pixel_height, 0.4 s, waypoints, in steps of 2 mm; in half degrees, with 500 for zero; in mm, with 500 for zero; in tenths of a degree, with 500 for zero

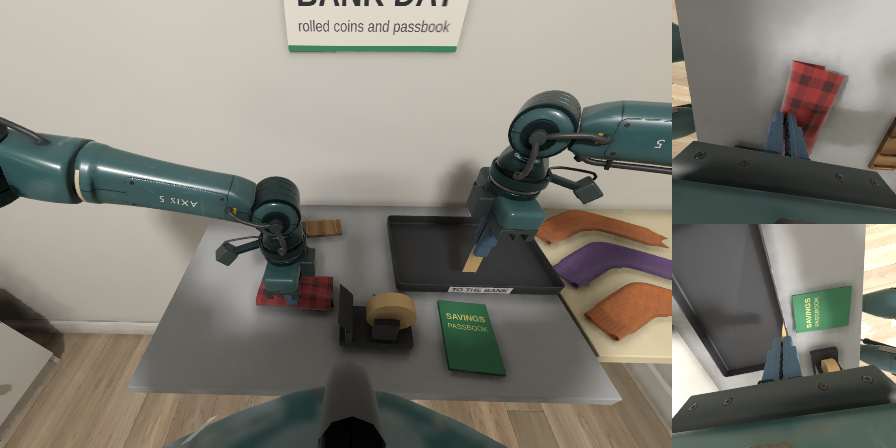R 239 349 312, 0 100 0, -4 0 -100, 1. L -77 447 283, 1 100 -1, 5 1 100, 5. Base. Camera 1266, 0 69 73, 100 0 0

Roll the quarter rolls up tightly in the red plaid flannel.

R480246458500500500499 L295276410500500500502 B500501500
